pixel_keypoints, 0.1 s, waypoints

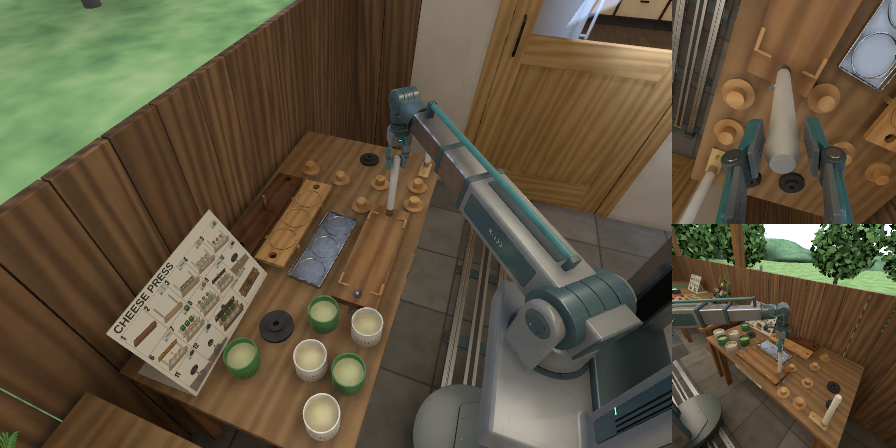R 200 -202 1230, 1 69 73, -99 9 -6, 35. Base. Camera 1030, -1 -68 -73

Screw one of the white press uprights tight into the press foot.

R562362500561409499555410501
